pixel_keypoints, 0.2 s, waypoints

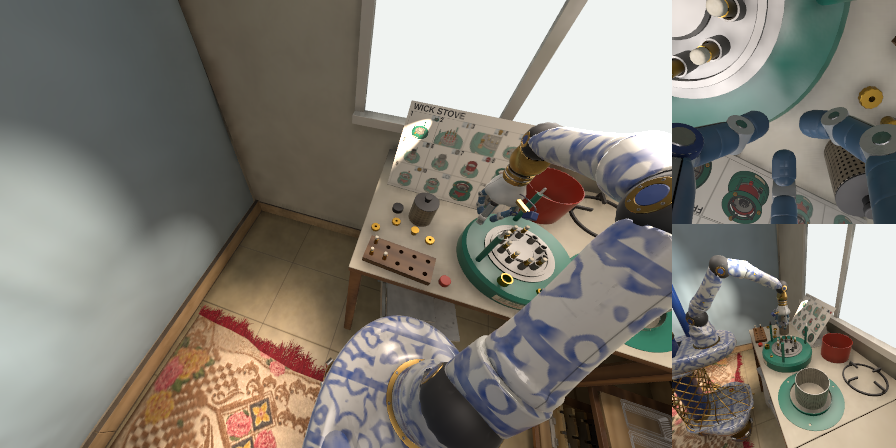R 427 -22 721, 1 58 81, -95 -25 19, 25, tips 0 -21 146, 18 10 146, -18 10 146. Base. Camera 1519, 0 -58 -81

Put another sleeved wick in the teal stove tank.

R649445511636491511622486509t500500500i500500500m500500500 B500500500
